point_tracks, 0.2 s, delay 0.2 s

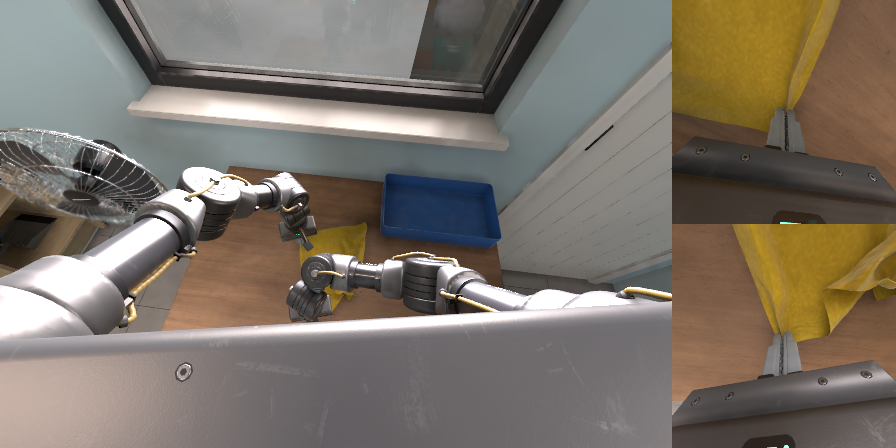R -68 272 811, 0 47 88, 98 -16 9, 2. L -118 60 927, 0 48 88, -97 22 -12, 2. Base. Camera 855, 0 -48 -88
0: (309.0, 305.7, 0.705)
1: (308.6, 314.6, 0.810)
2: (315.9, 313.2, 0.812)
10: (296.1, 224.0, 0.821)
11: (297.5, 241.4, 0.925)
12: (303.8, 239.9, 0.928)
base: (0.000, 0.000, 0.000)

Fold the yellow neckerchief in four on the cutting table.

0: (309.2, 304.9, 0.700)
1: (309.1, 314.1, 0.805)
2: (315.8, 312.8, 0.807)
10: (295.5, 222.8, 0.816)
11: (297.3, 240.5, 0.920)
12: (303.1, 239.1, 0.922)
